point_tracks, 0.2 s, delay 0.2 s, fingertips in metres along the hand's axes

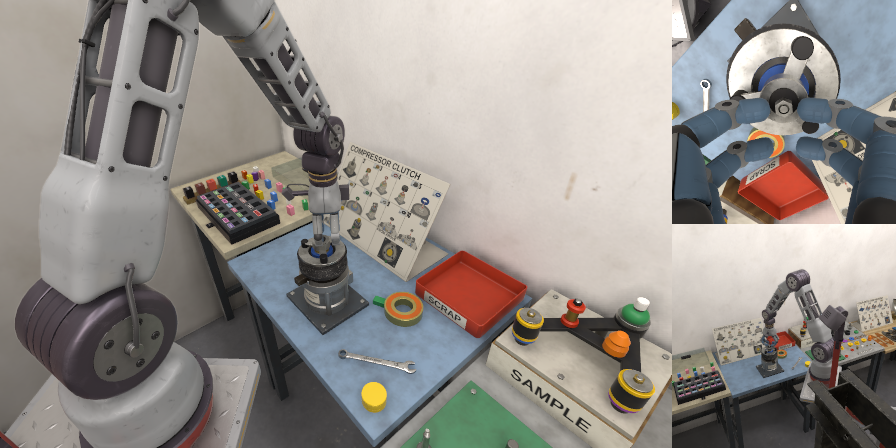R -18 32 842, 6 82 57, -1 -57 82, 20, tips 19 -18 131, 18 18 130, -18 18 131, -18 -17 130. Base. Camera 709, -6 -82 -56
0: (323.5, 191.9, 0.774)
1: (327.3, 241.9, 0.826)
2: (327.5, 231.6, 0.859)
3 thumb: (0.019, -0.018, 0.131)
4 index: (0.018, 0.018, 0.130)
5 middle: (-0.018, 0.018, 0.131)
6 ring: (-0.018, -0.017, 0.130)
base: (0.000, 0.000, 0.000)

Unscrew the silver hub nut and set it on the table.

0: (320.0, 195.7, 0.763)
1: (316.7, 244.2, 0.822)
2: (331.2, 237.3, 0.840)
4 index: (0.018, 0.018, 0.131)
5 middle: (-0.018, 0.017, 0.131)
